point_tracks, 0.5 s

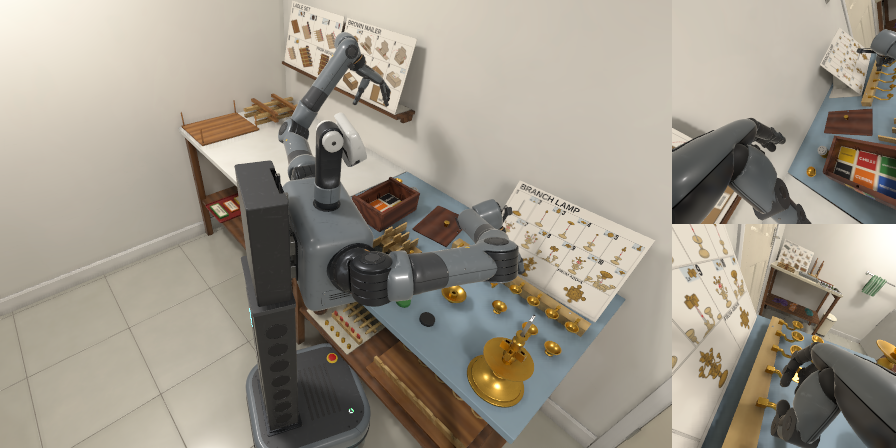R 566 150 1263, 15 67 72, 44 61 -66, 8, tips 18 29 108, 25 63 109, 6 44 75, -13 40 67. L 131 -460 1425, -4 77 63, -99 5 -13, 96, tips 17 13 122, 29 -106 123, 6 -107 125, -18 -107 121. Base. Camera 966, 5 -77 -63
0: (511.7, 245.5, 1.176)
1: (501.9, 265.4, 1.272)
2: (508.0, 271.1, 1.254)
3: (0.018, 0.029, 0.108)
4: (0.025, 0.063, 0.109)
5: (0.006, 0.044, 0.075)
6: (-0.013, 0.040, 0.067)
10: (373.4, 67.6, 1.349)
11: (354.7, 100.7, 1.418)
12: (385.0, 100.5, 1.433)
13: (0.017, 0.013, 0.122)
14: (0.029, -0.106, 0.123)
15: (0.006, -0.107, 0.125)
16: (-0.018, -0.107, 0.121)
base: (0.000, 0.000, 0.000)

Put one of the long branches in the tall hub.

0: (511.1, 246.8, 1.181)
1: (501.4, 266.5, 1.277)
2: (507.4, 272.2, 1.259)
5: (0.006, 0.044, 0.074)
6: (-0.013, 0.040, 0.066)
10: (373.4, 67.6, 1.349)
11: (354.7, 100.7, 1.417)
12: (384.9, 100.5, 1.432)
